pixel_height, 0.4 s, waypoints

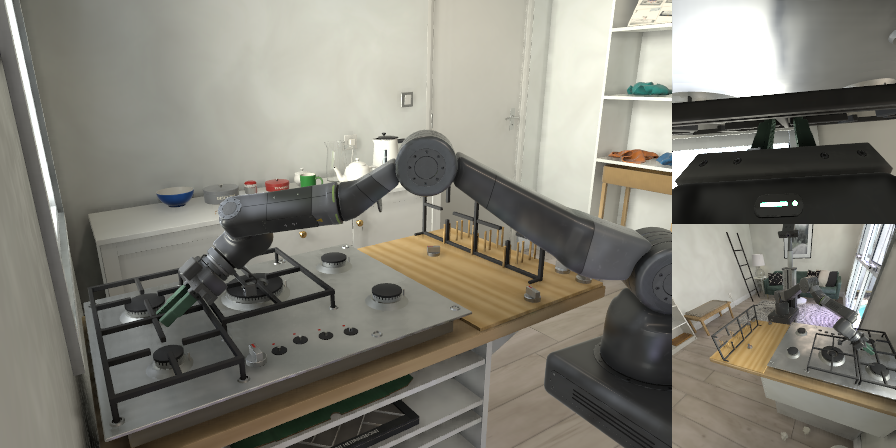R -340 435 844, -71 58 -40, 49 0 -87, 24. Base. Camera 519, -1 30 95, 100 4 0

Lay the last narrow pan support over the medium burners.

R194281138514486484500
